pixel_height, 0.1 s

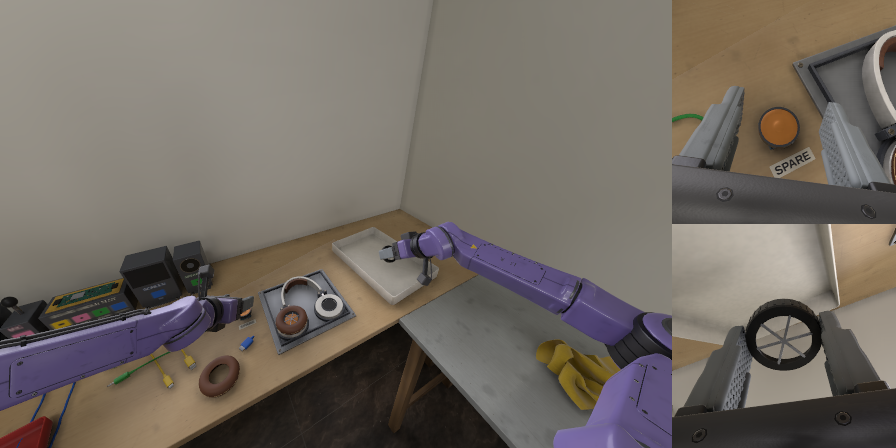R 176 448 569, -41 67 62, -90 -18 -40, 54. L -272 498 423, 6 63 77, 100 0 -8, 60. Base. Camera 570, 0 51 86, 100 0 0

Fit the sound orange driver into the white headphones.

R390253122500500500495 L237300071500500500500 B500500500
